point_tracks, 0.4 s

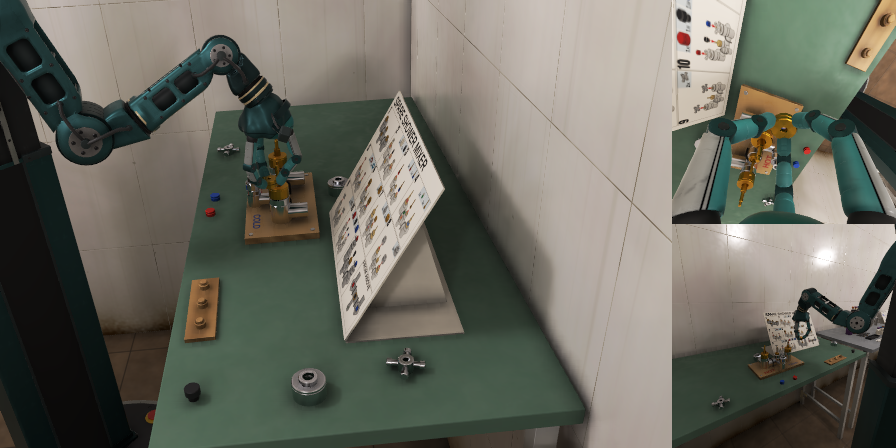R -125 -87 1244, 1 87 50, -100 -3 6, 24, tips 0 -20 151, 17 10 151, -19 11 152. Base. Camera 1544, -5 -86 -50
0: (264.5, 116.0, 1.184)
1: (279.9, 176.9, 1.242)
2: (256.6, 176.3, 1.245)
3: (0.000, -0.020, 0.151)
4: (0.017, 0.010, 0.151)
5: (-0.019, 0.011, 0.152)
base: (0.000, 0.000, 0.000)

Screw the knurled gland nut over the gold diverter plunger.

0: (269.9, 90.3, 1.280)
1: (279.8, 147.3, 1.342)
2: (265.5, 148.8, 1.335)
3: (0.000, -0.003, 0.143)
4: (-0.005, -0.001, 0.138)
5: (0.006, -0.004, 0.136)
